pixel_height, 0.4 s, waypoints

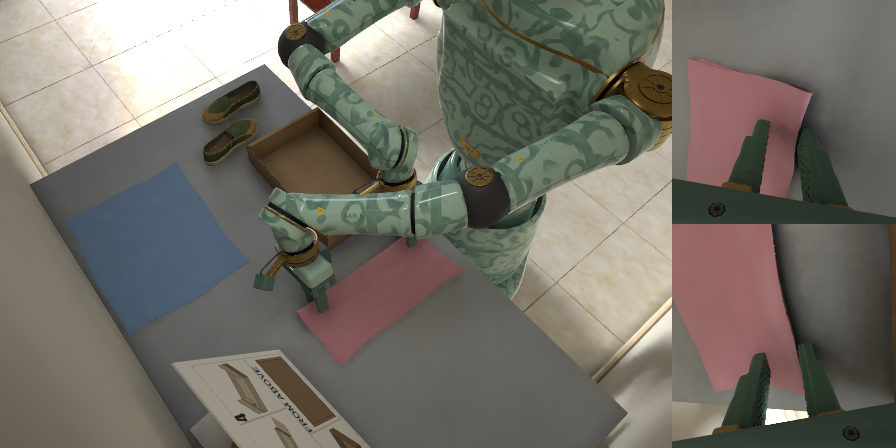R 152 896 526, 21 94 -27, -57 34 75, 25. L -18 899 391, 21 94 -27, -57 34 74, 25. Base. Camera 926, 2 85 52, 100 -2 0

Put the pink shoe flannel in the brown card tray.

R402217073 L310281071500500500500 B500500500
